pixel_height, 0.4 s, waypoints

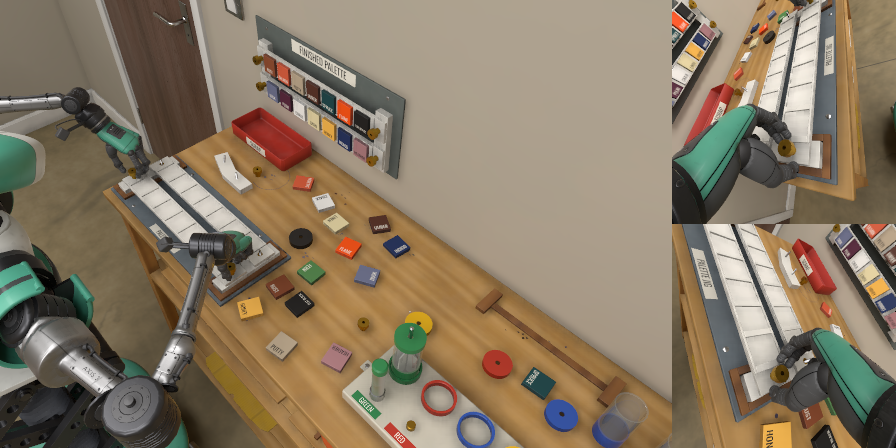R -248 983 781, 1 100 -1, 10 1 100, 34, tips 15 22 124, 24 71 125, 6 71 125, -10 40 66, -21 39 59. L -562 983 1115, -1 100 -1, -96 0 26, 35, tips 15 -22 124, 23 -71 125, 6 -72 125, -10 -40 66, -21 -39 60. Base. Camera 1042, -1 73 68, 100 1 0

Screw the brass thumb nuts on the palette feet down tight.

R230266058500408501501t500500500i500500500m500500499r500500500l500500500 L130170059500409501500t500500500i501500500m500501500l500500500 B500500500
